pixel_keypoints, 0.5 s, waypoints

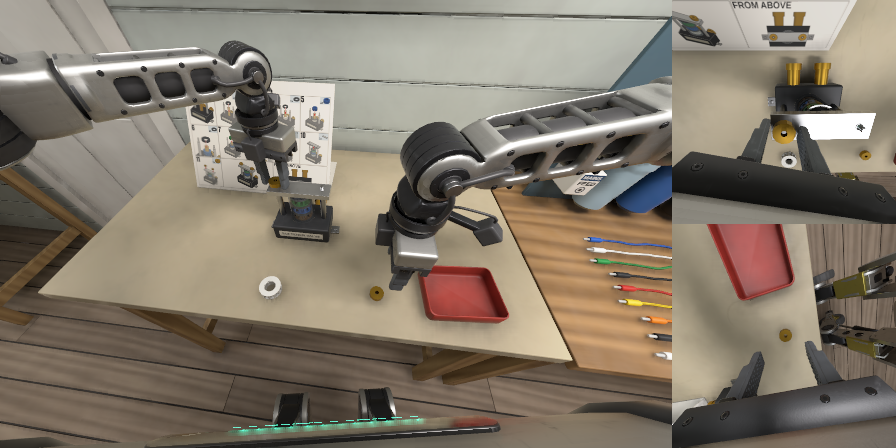R 102 72 385, 0 64 77, -12 76 -64, 58. L -134 -96 493, 0 64 77, 94 27 -23, 38. Base. Head -3 50. Camera 474, 0 -64 -77

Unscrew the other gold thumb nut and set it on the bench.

R576493500 L425355500442435509435432492 B500500500
